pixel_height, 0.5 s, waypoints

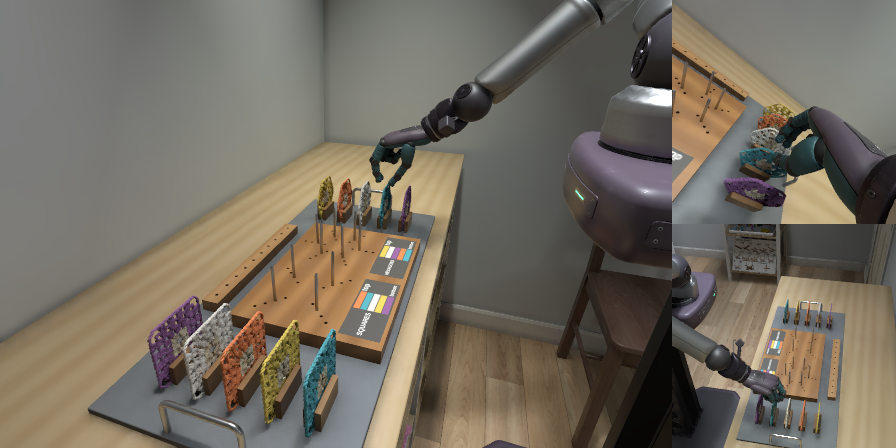R 115 293 861, -23 97 8, -92 -24 32, 14, tips 15 33 125, 24 61 125, 6 61 125, -10 40 66, -22 39 60. Base. Camera 421, 0 43 90, 100 0 0

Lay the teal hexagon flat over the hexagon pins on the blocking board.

R386187103500500500501t500500500i500500500m500500500r500500500l500500500 B500500500
